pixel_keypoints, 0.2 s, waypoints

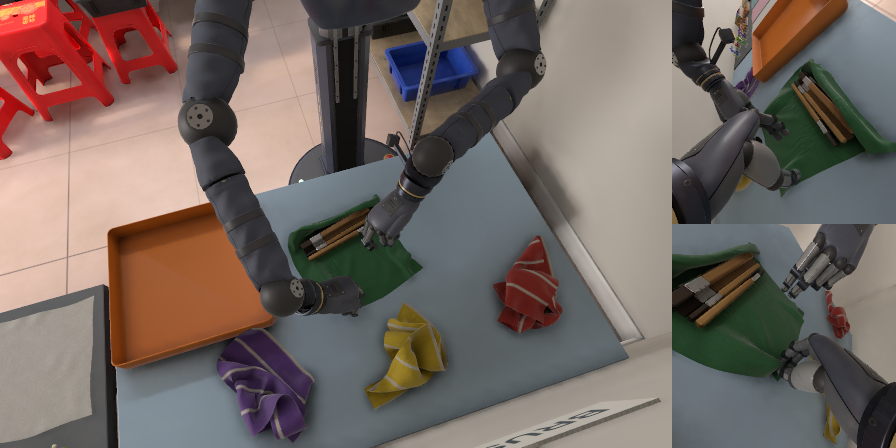R 10 177 836, 8 59 80, 87 -43 23, 0, tips 17 55 122, 23 70 125, 6 63 124, -10 43 56, -22 42 51. L 111 23 862, 16 54 83, 85 -50 16, 55, tips 15 -12 125, 24 -82 126, 7 -82 125, -10 -40 66, -22 -39 60. Base. Camera 847, -3 -45 -89

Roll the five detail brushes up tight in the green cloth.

R500583500500624500508618500t499505497i501499500m500495498r501500500l500500500 L508433526534475510509500515t500500500i500500500m500501500r500500500l500500500 B500500500
